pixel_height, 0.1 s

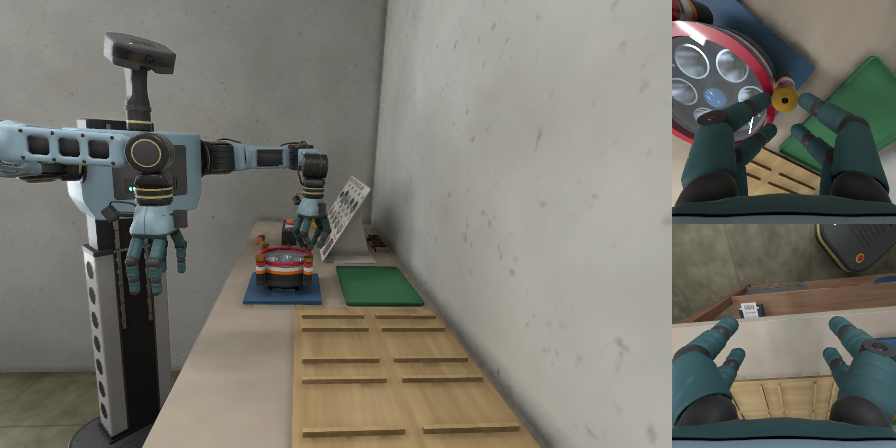R -307 260 634, 1 100 -1, -1 1 100, 87, tips 19 -52 131, 19 52 131, -19 52 131, -19 -52 131. L -55 297 1024, 0 100 0, 75 0 66, 25, tips 19 21 131, 19 -20 131, -19 -15 131, -19 15 131. Base. Camera 422, 1 23 97, 100 -5 0

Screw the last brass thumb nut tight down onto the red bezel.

R159275162500500500501t500500500i500500500m500500500r500500500 L311242125500500500482t500490497i500514496m500511496r500489496 B500500500
